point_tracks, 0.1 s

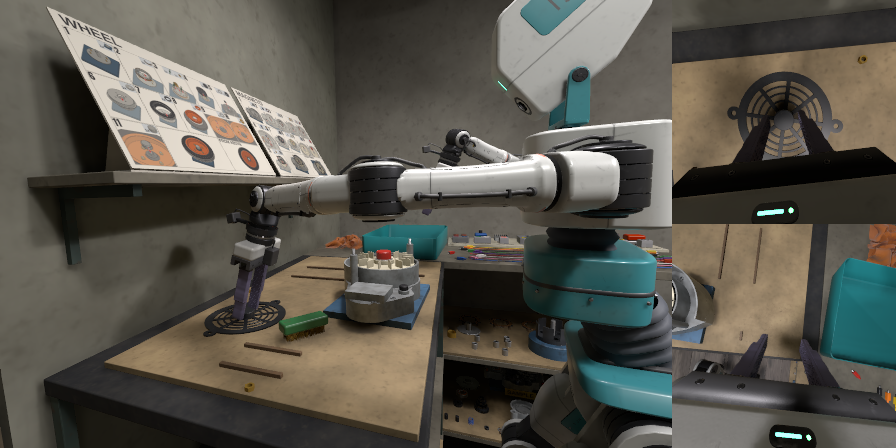R 323 -48 1115, -32 91 25, 37 -12 92, 60. L -209 196 735, -23 95 19, 28 -12 95, 52. Base. Camera 1153, -3 -99 -11
0: (440.1, 177.2, 1.086)
1: (425.2, 210.3, 1.078)
2: (427.6, 208.6, 1.152)
10: (255.0, 259.1, 0.712)
11: (253.6, 301.7, 0.769)
12: (236.4, 313.2, 0.700)
base: (0.000, 0.000, 0.000)

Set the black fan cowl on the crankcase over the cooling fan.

0: (440.1, 177.1, 1.086)
1: (425.2, 210.3, 1.079)
2: (427.6, 208.5, 1.152)
10: (255.2, 259.2, 0.713)
11: (249.3, 304.7, 0.750)
12: (241.6, 309.9, 0.719)
